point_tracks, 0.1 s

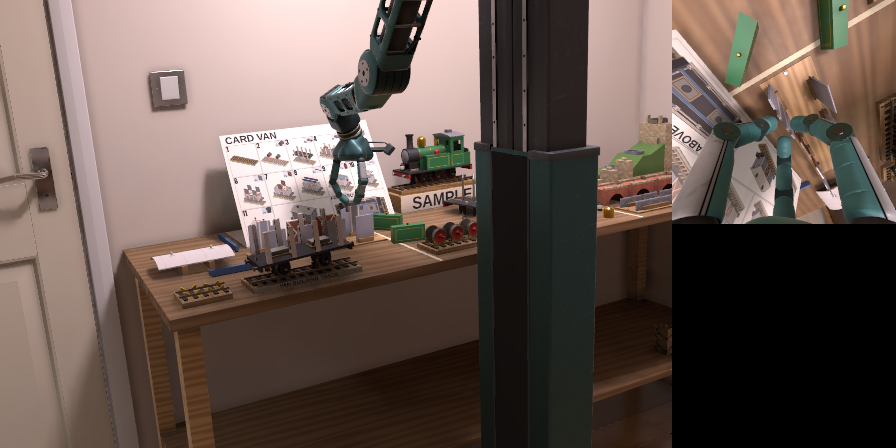R 43 -64 1689, 1 100 9, -54 8 -83, 19, tips 0 -18 152, 15 9 152, -16 9 152. Base. Camera 436, -7 -97 -24
0: (351.8, 148.6, 1.678)
1: (356.3, 196.8, 1.705)
2: (348.1, 197.6, 1.673)
3: (0.000, -0.018, 0.152)
4: (0.015, 0.009, 0.152)
5: (-0.016, 0.009, 0.152)
base: (0.000, 0.000, 0.000)

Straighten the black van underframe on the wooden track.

0: (351.5, 145.6, 1.674)
1: (358.0, 193.8, 1.708)
2: (345.8, 194.9, 1.660)
3: (0.000, -0.030, 0.152)
4: (0.025, 0.015, 0.152)
5: (-0.026, 0.015, 0.152)
